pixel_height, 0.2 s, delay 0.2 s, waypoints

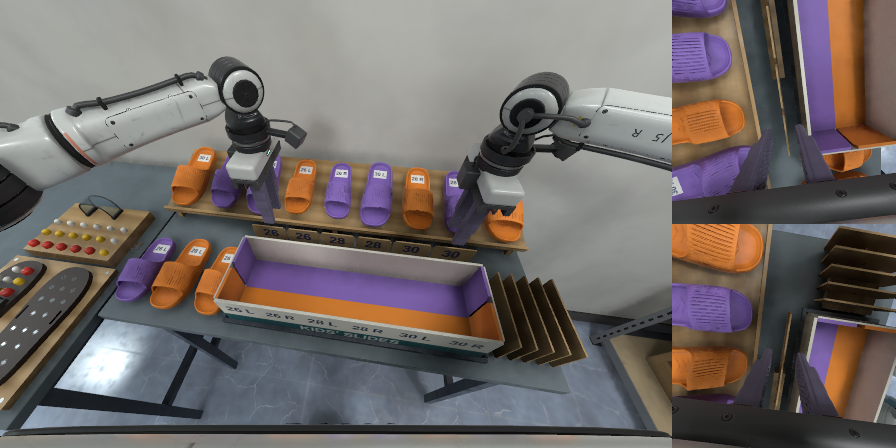R 253 401 318, 0 100 0, -14 0 -99, 34. L -143 401 375, 0 100 -1, -14 -1 -99, 34. Base. Head 0 50. Camera 551, 0 77 64, 100 0 0

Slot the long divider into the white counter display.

R448244100500499500500 L275224100501500500500 B500500500 E504501
